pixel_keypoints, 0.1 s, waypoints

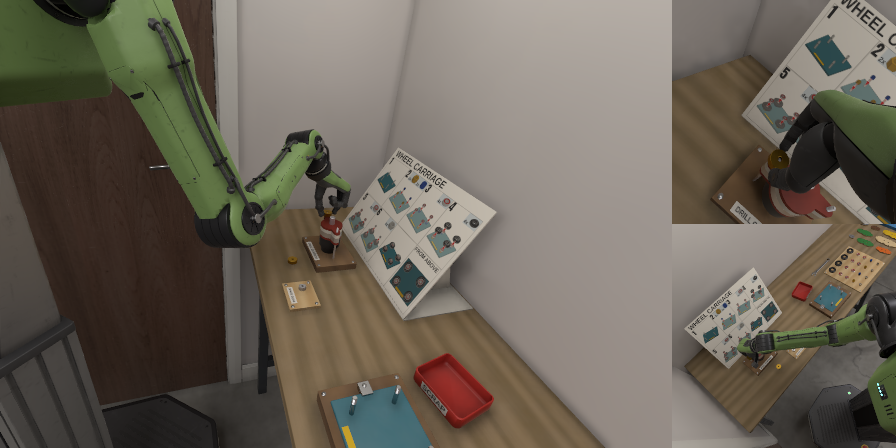R -20 -36 940, -15 84 52, 84 -17 52, 14, tips 15 26 124, 15 66 126, 7 43 74, -10 40 66. Base. Camera 533, 12 -87 -47

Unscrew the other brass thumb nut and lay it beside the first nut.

R497417505487480502496478499t500499500i500495500m500500500r500500499 B500500500
